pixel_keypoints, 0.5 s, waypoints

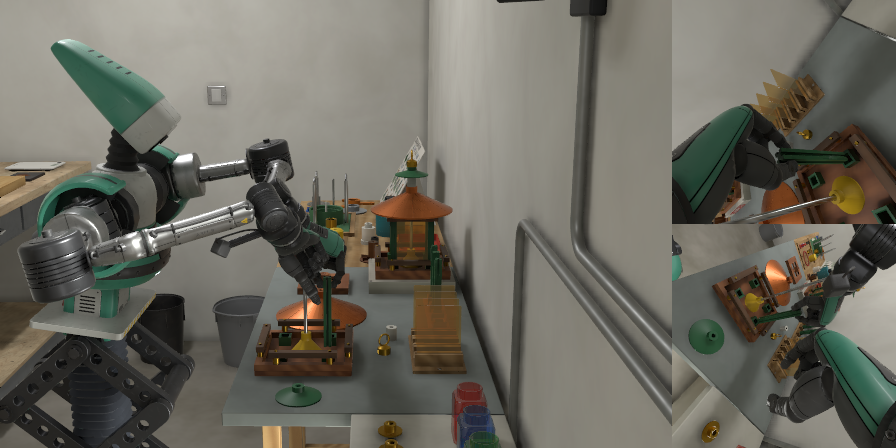R -40 120 1467, 47 85 25, -9 -23 97, 23, tips 15 21 124, 15 73 125, 7 43 74, -10 40 66, -21 39 60. L -17 119 1703, 3 84 55, -100 0 4, 4, tips 16 -33 124, 16 -59 125, 7 -45 62, -10 -43 55, -22 -42 51. Base. Camera 700, -1 -97 -23

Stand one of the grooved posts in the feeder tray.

R444515500478607498476594502t500500500i500500500m500500500r500500500l501500499 L489519501486590501494590501t501489497i501510497m500500500r500501500l500500500 B500500500
